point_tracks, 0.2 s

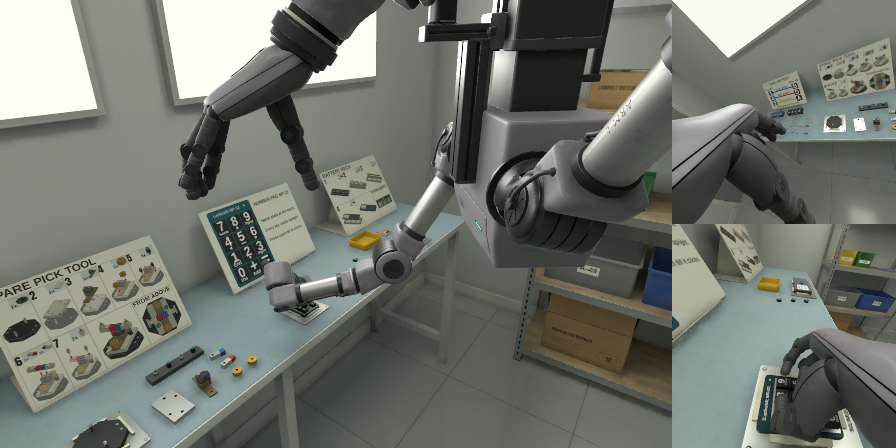R -129 238 1322, -24 68 69, 80 -26 53, 12, tips 15 28 109, 23 67 111, 5 43 71, -11 40 63, -27 38 57. L -86 -47 445, 3 92 39, 100 -1 -5, 96, tips 15 12 123, 26 -105 124, 5 -106 125, -16 -106 122, -40 -102 103. Base. Camera 759, -3 -92 -39
0: (301.7, 274.5, 1.239)
1: (290.6, 298.5, 1.313)
2: (299.2, 294.9, 1.330)
3: (0.015, 0.028, 0.109)
4: (0.023, 0.067, 0.111)
5: (0.005, 0.043, 0.071)
6: (-0.011, 0.040, 0.063)
7: (-0.027, 0.038, 0.057)
10: (243.0, 61.4, 0.399)
11: (309.3, 178.8, 0.443)
12: (203.7, 181.0, 0.448)
13: (0.015, 0.012, 0.123)
14: (0.026, -0.105, 0.124)
15: (0.005, -0.106, 0.125)
16: (-0.016, -0.106, 0.122)
17: (-0.040, -0.102, 0.103)
base: (0.000, 0.000, 0.000)

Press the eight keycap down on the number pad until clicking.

0: (303.6, 273.4, 1.247)
1: (292.7, 297.0, 1.323)
2: (300.9, 293.5, 1.339)
3: (0.016, 0.028, 0.109)
4: (0.023, 0.065, 0.110)
5: (0.005, 0.043, 0.074)
6: (-0.011, 0.040, 0.066)
7: (-0.027, 0.038, 0.058)
10: (243.3, 61.7, 0.399)
11: (309.5, 179.0, 0.443)
12: (204.0, 181.1, 0.448)
